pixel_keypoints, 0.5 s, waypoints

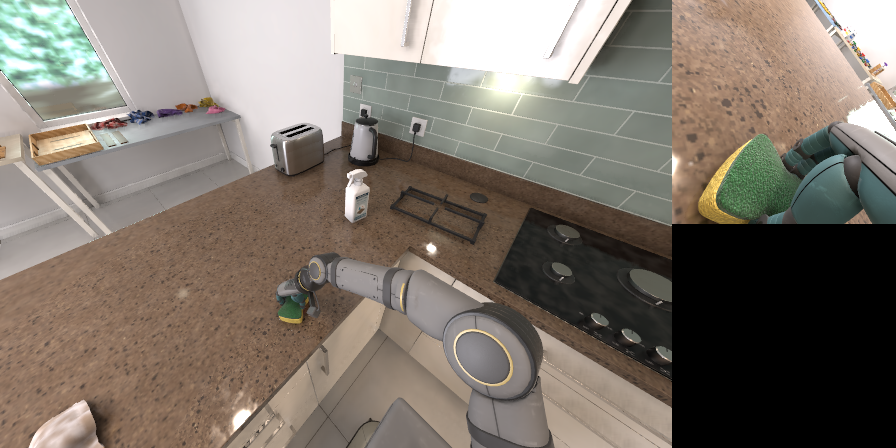R -126 227 637, 1 73 68, -97 -16 18, 35, tips 12 9 105, 18 57 106, 3 56 106. Base. Head 44 43. Camera 619, 0 -73 -68

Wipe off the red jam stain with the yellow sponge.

R425567541440606539428601534t500511499i500496499m500497499 B500500500
